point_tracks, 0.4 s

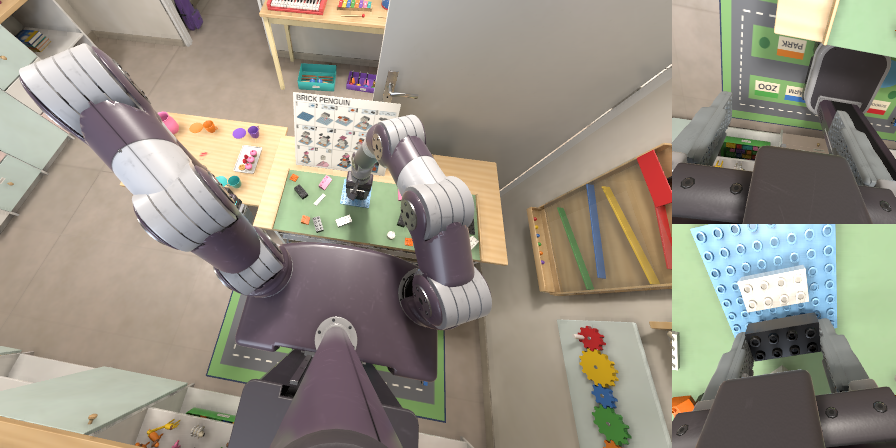R 87 -125 930, 0 36 93, 98 16 -6, 62. L -336 -26 746, 0 36 93, 99 16 -6, 94. Base. Camera 894, 0 -36 -93
0: (359.0, 176.9, 0.818)
1: (346.2, 191.4, 0.933)
2: (365.9, 194.5, 0.928)
10: (216.3, 198.4, 0.634)
11: (250.5, 217.9, 0.742)
12: (217.8, 212.4, 0.749)
base: (0.000, 0.000, 0.000)

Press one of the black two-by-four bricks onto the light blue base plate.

0: (358.4, 176.8, 0.819)
1: (346.9, 191.5, 0.933)
2: (364.2, 194.2, 0.928)
10: (215.9, 198.5, 0.636)
11: (250.2, 217.9, 0.744)
12: (217.5, 212.5, 0.751)
